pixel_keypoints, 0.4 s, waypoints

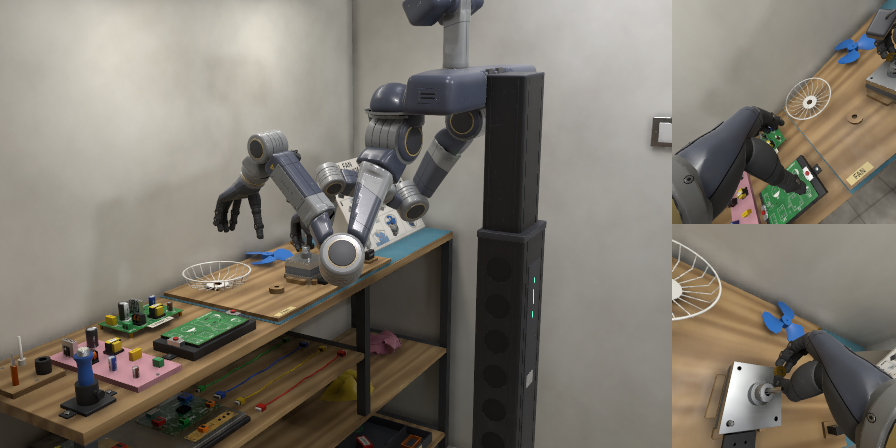R -89 65 2068, 2 97 25, -58 -19 79, 11, tips 15 35 123, 24 61 125, 6 60 124, -10 41 57, -22 40 52. L -213 13 1746, 2 97 24, 71 16 -68, 96, tips 15 9 124, 21 -102 125, 4 -102 125, -12 -103 122, -27 -100 105. Base. Camera 1476, -2 -97 -24

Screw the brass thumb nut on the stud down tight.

R466470500468534502465532498t503518494i499491497m500492497r499501499l500500500 L406432500423512502394501499t500500500i500499500m500500500r500500500l500498500
